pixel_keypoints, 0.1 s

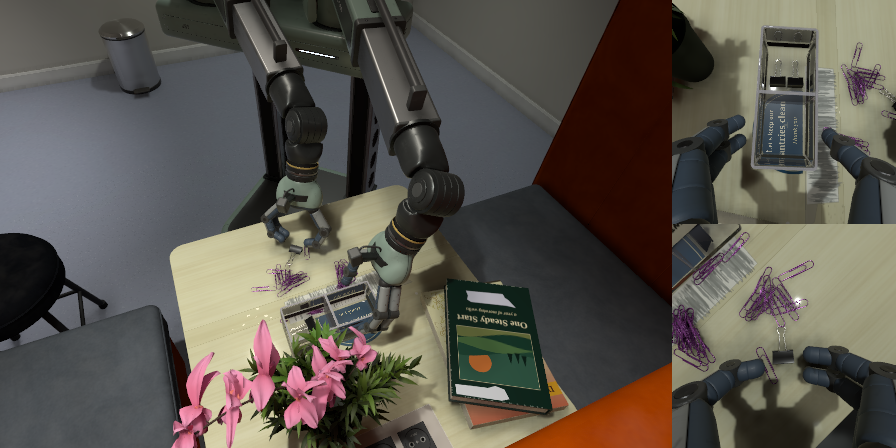R -83 39 865, -13 87 47, -94 -25 21, 36, tips 0 -27 129, 12 26 130, -12 26 130. L 39 133 728, -41 72 57, -35 -69 63, 84, tips 0 51 146, 12 -50 147, -12 -50 147. Camera 1428, 1 -68 -74

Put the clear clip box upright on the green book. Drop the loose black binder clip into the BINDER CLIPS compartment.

R462457509472543507444531509t500500500i500500500m500500500 L548557521506598510526657526t500492500i500507500m500507500
